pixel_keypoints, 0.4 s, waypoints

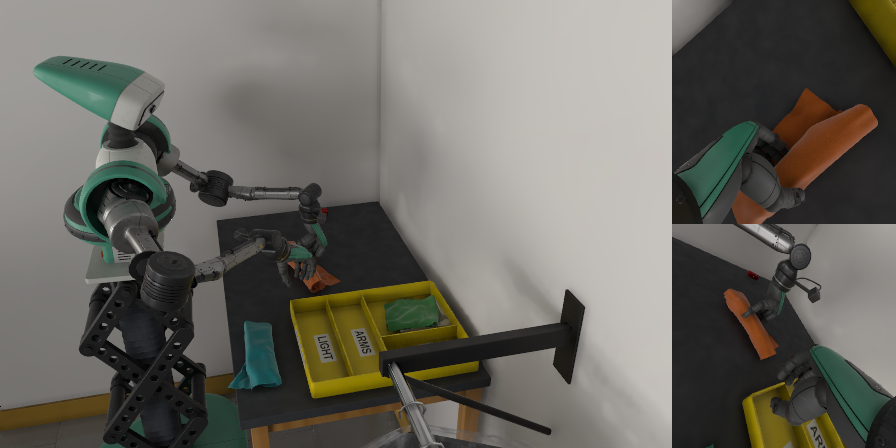R -114 148 1736, 7 84 54, 55 -49 68, 26, tips 15 26 124, 21 68 125, 4 67 125, -13 68 122, -28 69 109. L -101 117 1990, -55 81 18, -75 -39 -54, 41, tips 17 -5 124, 22 -62 127, 4 -60 127, -12 -58 122, -27 -53 110. Base. Camera 1069, -3 -88 -47

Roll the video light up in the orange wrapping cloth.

R453525500453585502461573498t499499500i500500500m500501501r500500500l500500500 L481509497454553498466560495t499476498i498514496m501509496r500503499l500500500 B500500500
